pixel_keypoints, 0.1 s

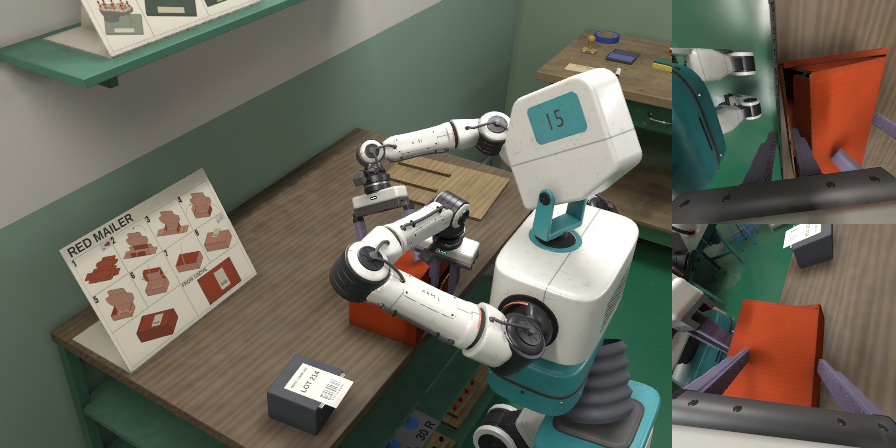R 133 86 1679, 20 98 -6, -77 20 61, 125. L 243 141 1627, 6 66 75, -88 -32 35, 29. Base. Camera 1106, 0 -84 -55

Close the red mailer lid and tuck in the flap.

R545478503580547503527558506 L602539502588582503611596501 B500500500
